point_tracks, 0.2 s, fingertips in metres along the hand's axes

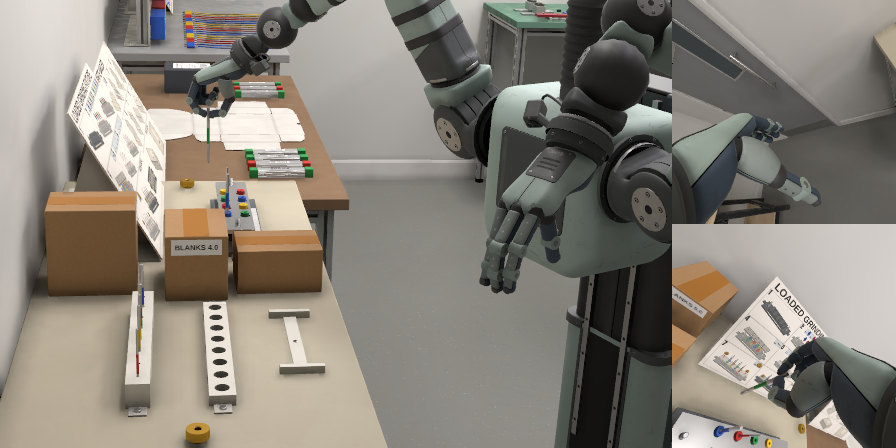R -225 -185 1950, -17 92 35, -97 -21 9, 0, tips 15 30 91, 16 44 92, 6 36 59, -8 35 53. L 181 40 1083, -4 94 33, 72 -21 66, 81, tips 13 10 103, 18 -89 104, 3 -89 105, -11 -90 102. Base. Camera 718, 4 -94 -33
0: (214.8, 49.4, 1.908)
1: (211.5, 117.9, 1.949)
2: (200.4, 115.6, 1.950)
3 thumb: (0.015, 0.030, 0.091)
4 index: (0.016, 0.044, 0.092)
5 middle: (0.006, 0.036, 0.059)
6 ring: (-0.008, 0.035, 0.053)
10: (533.8, 144.4, 1.043)
11: (552.7, 252.5, 1.116)
12: (489.3, 276.7, 1.049)
13 thumb: (0.013, 0.010, 0.103)
14 index: (0.018, -0.089, 0.104)
15 middle: (0.003, -0.089, 0.105)
16 ring: (-0.011, -0.090, 0.102)
base: (0.000, 0.000, 0.000)

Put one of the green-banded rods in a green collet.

0: (221.9, 44.2, 1.958)
1: (218.7, 111.1, 1.999)
2: (208.1, 108.7, 2.002)
3 thumb: (0.015, 0.032, 0.090)
4 index: (0.016, 0.043, 0.091)
6 ring: (-0.008, 0.034, 0.053)
10: (533.9, 144.3, 1.043)
11: (552.8, 252.4, 1.116)
12: (489.5, 276.6, 1.050)
